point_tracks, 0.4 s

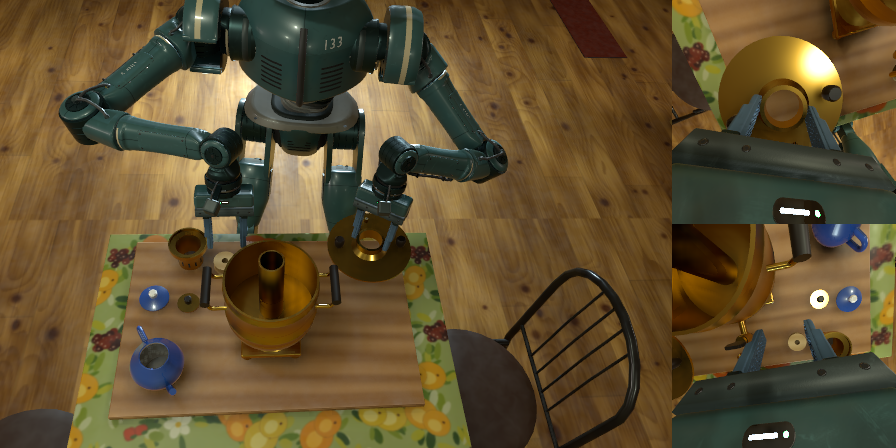R -221 34 1159, -6 83 56, -99 2 -15, 54. L 77 30 1246, -22 79 57, -90 -39 19, 62. Base. Camera 1152, 9 -61 -79
0: (223.0, 188.8, 1.092)
1: (244.2, 239.4, 1.165)
2: (207.1, 240.4, 1.154)
10: (385.3, 191.5, 1.178)
11: (353.3, 229.7, 1.254)
12: (387.6, 244.4, 1.238)
base: (0.000, 0.000, 0.000)

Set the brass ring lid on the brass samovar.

0: (189.0, 222.2, 1.126)
1: (212.9, 269.1, 1.198)
2: (176.5, 271.9, 1.186)
10: (384.0, 158.9, 1.095)
11: (351.6, 202.7, 1.169)
12: (383.8, 216.5, 1.156)
